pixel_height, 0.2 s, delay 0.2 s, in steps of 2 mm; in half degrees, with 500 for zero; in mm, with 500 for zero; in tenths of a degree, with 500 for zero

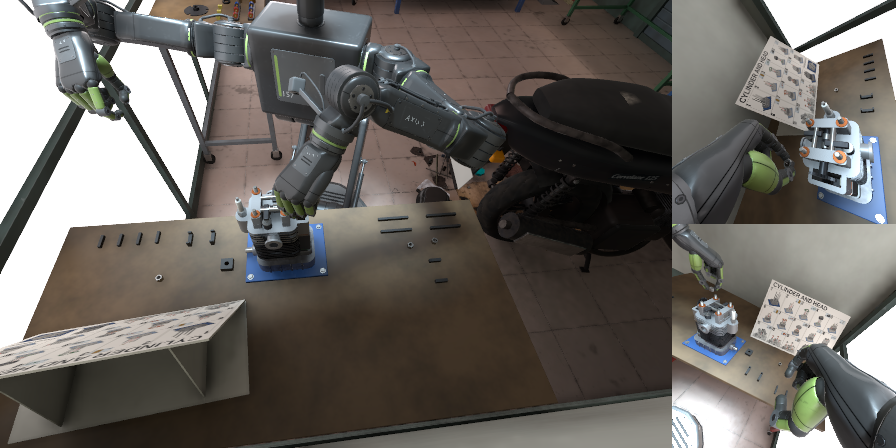R -401 404 526, 25 97 3, 12 0 -99, 15, tips 17 26 107, 17 68 108, 7 43 74, -10 40 66, -21 39 59. L -51 463 339, 0 100 -2, 69 1 72, 2, tips 15 -36 124, 16 -60 125, 7 -45 63, -10 -42 56, -22 -42 51. Base. Camera 1498, 3 83 55, 100 -3 0

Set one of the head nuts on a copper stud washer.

R124110547500500500501t500500500i500500500m500500500r500500500l499500500 L281195528500491500498t501488496i502512496m500500500r500501500l501501501 B500500500
